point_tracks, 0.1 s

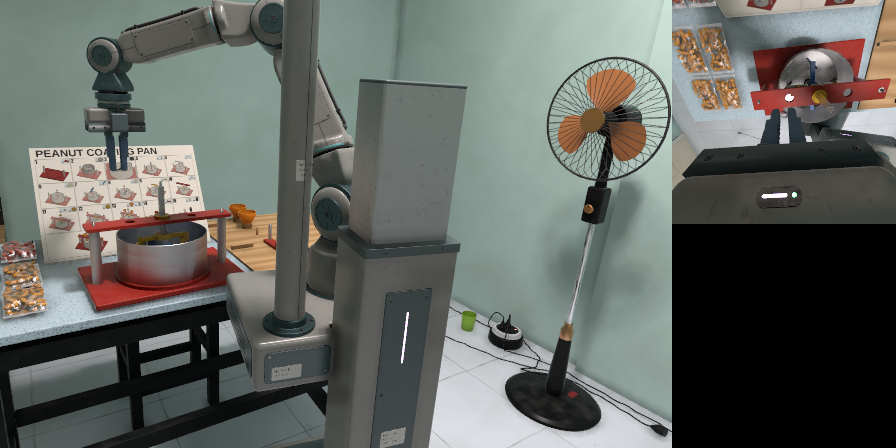R -473 -128 1046, -6 96 29, 82 -12 56, 11. Base. Camera 489, 7 -95 -29
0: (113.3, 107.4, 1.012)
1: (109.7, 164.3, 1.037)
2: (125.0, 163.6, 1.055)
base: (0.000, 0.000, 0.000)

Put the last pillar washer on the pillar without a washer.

0: (91.3, 116.6, 0.981)
1: (90.7, 174.9, 1.010)
2: (101.1, 174.3, 1.022)
